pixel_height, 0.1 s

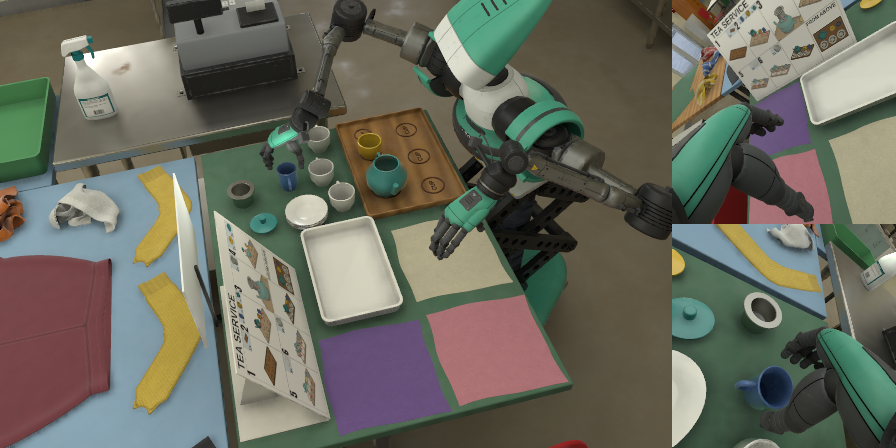R -230 1194 1341, 1 100 0, -99 1 11, 72, tips 15 3 125, 21 90 125, 4 91 125, -12 91 122, -28 93 108. L 184 1069 934, 0 100 -1, 90 0 43, 96, tips 15 12 123, 21 -106 124, 4 -106 125, -13 -107 122, -28 -104 102. Base. Camera 1282, -5 73 68, 100 7 0

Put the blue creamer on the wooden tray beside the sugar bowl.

R285166081500500500501t500500500i500500500m500500500r500500500l500500500 L457236213 B500500500
